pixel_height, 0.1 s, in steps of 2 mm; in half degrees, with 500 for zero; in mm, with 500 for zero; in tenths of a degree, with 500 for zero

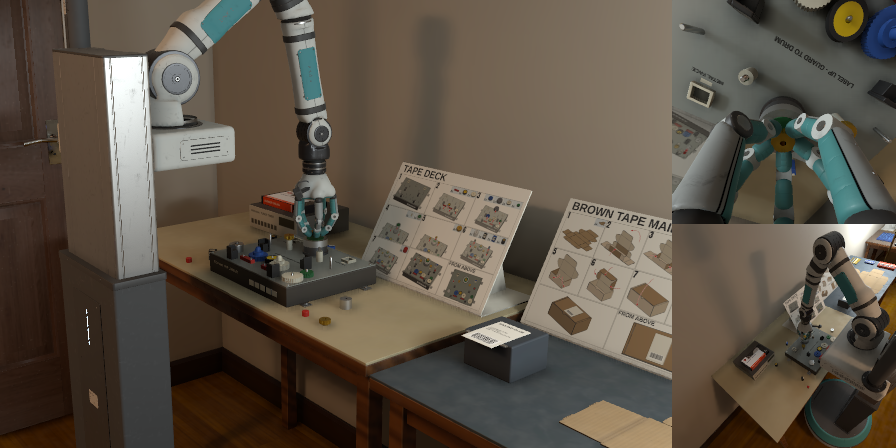R -52 575 2049, 0 100 0, -23 0 97, 19, tips 0 -18 146, 16 -6 146, 10 13 147, -11 14 146, -18 -5 146. Base. Camera 1484, 0 26 96, 100 0 0

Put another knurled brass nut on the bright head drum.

R313230454500551500485t500509495i490504495m490491494r508489493l513502493 B500500500
